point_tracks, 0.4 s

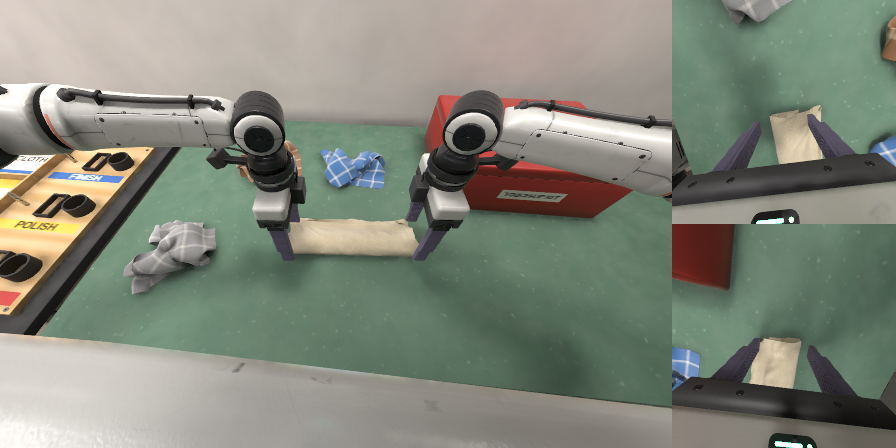R 173 24 508, 0 59 81, -3 81 -58, 88. L -97 25 509, 0 59 81, 2 -81 59, 86. Base. Head 6 54. Camera 1268, 0 -58 -81
0: (434.0, 196.5, 0.411)
1: (411.0, 214.4, 0.540)
2: (419.4, 256.5, 0.477)
10: (279.5, 197.0, 0.412)
11: (293.4, 215.2, 0.540)
12: (286.6, 256.6, 0.478)
base: (0.000, 0.000, 0.000)
head: (0.101, 0.949)

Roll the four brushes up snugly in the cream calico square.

0: (429.8, 204.8, 0.428)
1: (408.3, 220.2, 0.556)
2: (416.2, 260.7, 0.495)
10: (281.6, 204.2, 0.429)
11: (294.5, 220.7, 0.556)
12: (288.3, 260.2, 0.495)
